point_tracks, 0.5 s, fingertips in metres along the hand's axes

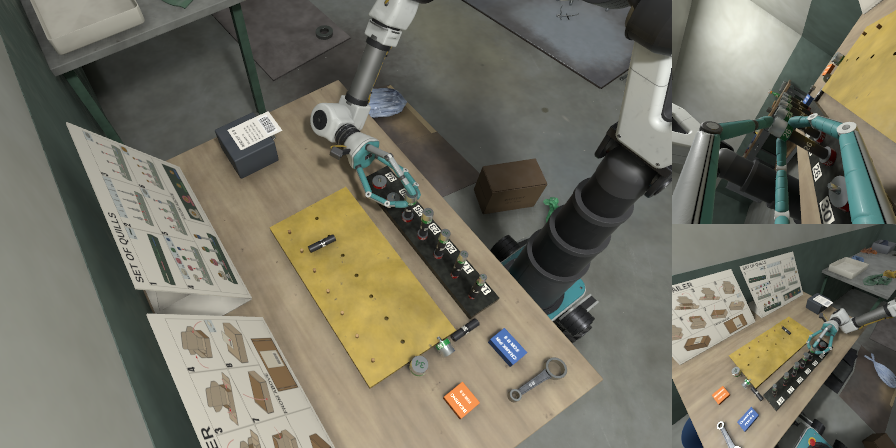R 159 -57 996, 60 67 -44, 4 52 85, 25, tips 0 -23 200, 15 5 198, -18 6 199. Base. Camera 946, -4 -49 -87
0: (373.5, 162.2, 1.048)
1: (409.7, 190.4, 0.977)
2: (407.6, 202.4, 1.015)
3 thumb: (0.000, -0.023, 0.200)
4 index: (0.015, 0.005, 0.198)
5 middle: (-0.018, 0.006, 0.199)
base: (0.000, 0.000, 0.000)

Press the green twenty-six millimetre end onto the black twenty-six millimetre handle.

0: (373.2, 162.8, 1.051)
1: (408.9, 192.5, 0.984)
2: (407.7, 200.6, 1.010)
3 thumb: (0.000, -0.008, 0.195)
4 index: (-0.001, 0.000, 0.193)
5 middle: (-0.001, 0.000, 0.193)
